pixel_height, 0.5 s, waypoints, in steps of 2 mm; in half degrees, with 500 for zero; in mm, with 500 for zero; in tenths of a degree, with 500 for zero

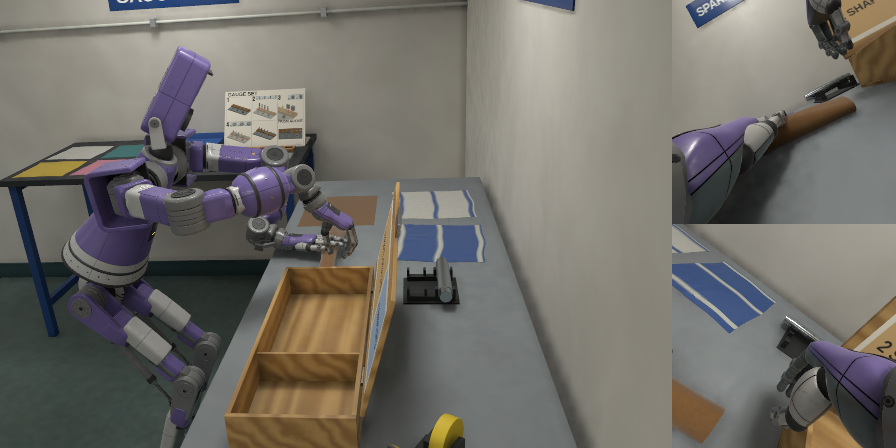R -37 663 1494, -9 100 1, 99 9 -11, 22, tips 15 28 124, 21 65 125, 4 65 126, -13 66 122. L -95 798 1682, 51 84 -18, -85 52 1, 30, tips 55 -104 74, 27 -144 97, 5 -155 99, -18 -145 98. Base. Camera 1628, -2 37 93, 100 6 0

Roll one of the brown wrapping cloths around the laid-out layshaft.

R337249482500500500499t499499500i500500500m500500500r500500500 L322267413499500502499t501500500i500500500m500501502r500504505
